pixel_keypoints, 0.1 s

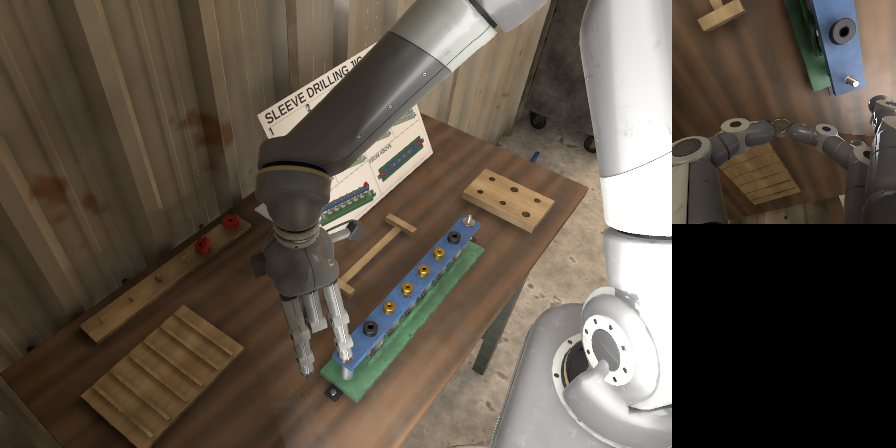R -56 132 830, -2 69 72, 43 66 -61, 16, tips 0 -23 159, 30 100 175, 0 16 161, -30 95 176. Base. Camera 816, 2 -70 -72

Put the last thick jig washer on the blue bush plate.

R490573470486640467494654478t500506497i500500500m500491496r500499500 B500500500
